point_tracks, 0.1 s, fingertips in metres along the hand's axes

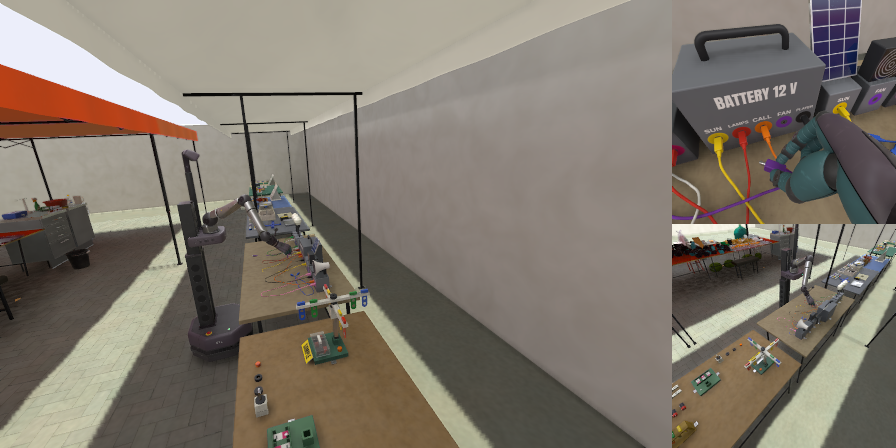R -369 224 2197, 20 64 74, 94 9 -32, 0, tips 16 36 124, 16 57 125, 7 45 63, -10 43 56, -22 42 51. Base. Camera 882, -5 -96 -27
0: (282.8, 242.6, 2.108)
1: (286.8, 251.4, 2.200)
2: (289.1, 251.7, 2.194)
3 thumb: (0.016, 0.036, 0.124)
4 index: (0.016, 0.057, 0.125)
5 middle: (0.007, 0.045, 0.063)
6 ring: (-0.010, 0.043, 0.056)
7 little: (-0.022, 0.042, 0.051)
base: (0.000, 0.000, 0.000)

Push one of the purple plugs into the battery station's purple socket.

0: (283.5, 243.0, 2.103)
1: (289.1, 251.9, 2.192)
2: (291.1, 252.5, 2.181)
3 thumb: (0.020, 0.064, 0.112)
4 index: (0.021, 0.031, 0.113)
6 ring: (-0.011, 0.042, 0.057)
